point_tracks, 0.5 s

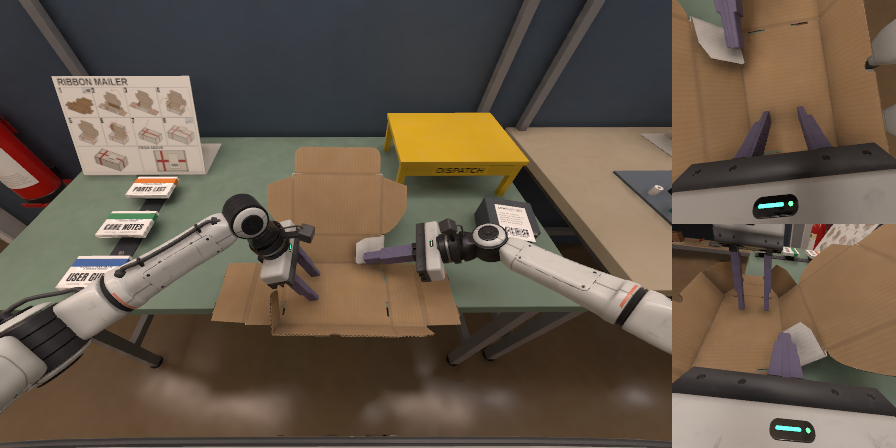R 83 84 636, -87 18 46, 19 -75 64, 0. L -54 142 613, 37 60 71, -2 77 -64, 50. Base. Head 0 50. Camera 578, 0 -65 -76
0: (418.4, 250.7, 0.580)
1: (368.3, 260.5, 0.629)
2: (369.1, 253.7, 0.642)
10: (286.5, 257.3, 0.528)
11: (310.9, 297.2, 0.590)
12: (313.1, 269.9, 0.635)
base: (0.000, 0.000, 0.000)
head: (-0.001, 0.870)

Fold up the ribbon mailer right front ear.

0: (442.0, 243.4, 0.544)
1: (389.5, 257.8, 0.602)
2: (390.0, 250.6, 0.615)
10: (287.3, 260.0, 0.533)
11: (311.5, 299.4, 0.595)
12: (313.6, 272.2, 0.640)
head: (-0.003, 0.869)
